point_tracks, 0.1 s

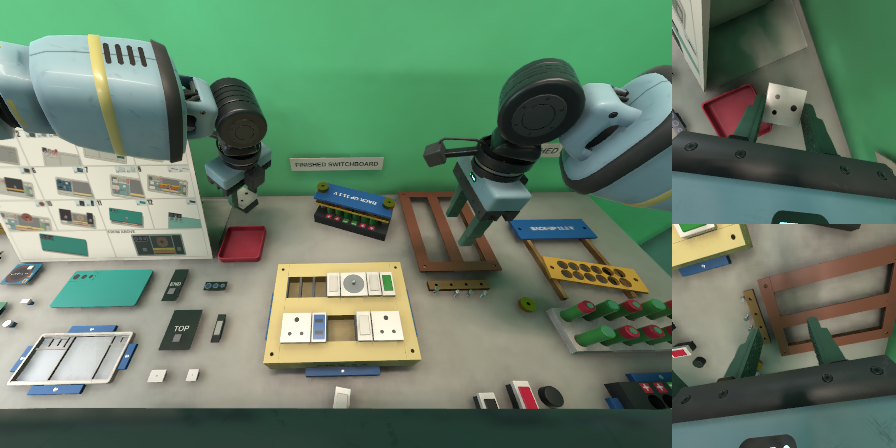R 218 1 420, 0 64 77, -2 -77 64, 55. L -203 -64 521, -29 45 84, 56 -63 53, 43. Base. Head 0 50. Camera 448, 0 -64 -77
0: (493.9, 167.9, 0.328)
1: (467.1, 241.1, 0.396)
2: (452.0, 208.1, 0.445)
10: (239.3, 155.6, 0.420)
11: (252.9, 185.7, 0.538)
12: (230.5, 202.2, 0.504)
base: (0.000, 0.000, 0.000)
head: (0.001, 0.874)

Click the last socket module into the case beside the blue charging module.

0: (503.7, 168.0, 0.329)
1: (475.5, 241.2, 0.397)
2: (459.4, 208.2, 0.445)
10: (237.3, 161.5, 0.402)
11: (257.8, 191.7, 0.520)
12: (234.1, 202.1, 0.499)
head: (0.003, 0.873)
